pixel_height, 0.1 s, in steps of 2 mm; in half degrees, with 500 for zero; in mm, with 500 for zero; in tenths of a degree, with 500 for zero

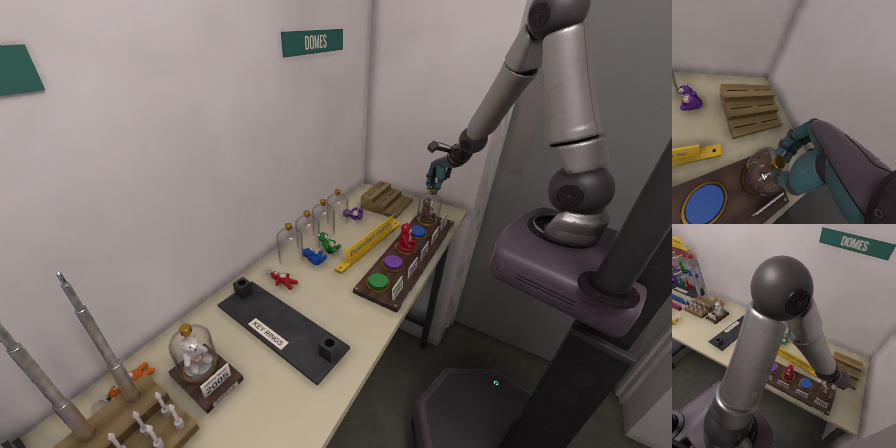R 336 498 1012, -12 99 -3, -13 1 99, 16, tips 15 30 125, 24 62 125, 6 59 125, -10 41 60, -21 40 55. Base. Camera 1499, 0 54 84, 100 0 0

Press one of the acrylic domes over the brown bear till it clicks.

R432187501500500500504t500497500i500504500m500503500r500500500l500499501 B500500500
